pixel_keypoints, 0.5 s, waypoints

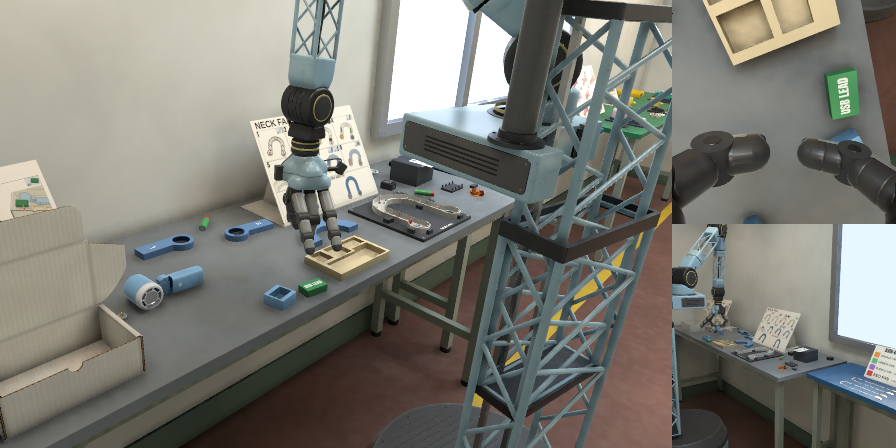R -79 13 1228, -8 93 37, 42 36 -83, 18, tips 0 -22 158, 30 125 157, 0 20 160, -30 125 156. Base. Camera 626, 7 -91 -40

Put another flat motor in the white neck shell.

R380443419370523412383532413t500500500i500500500m500500499r500501499 B500500500
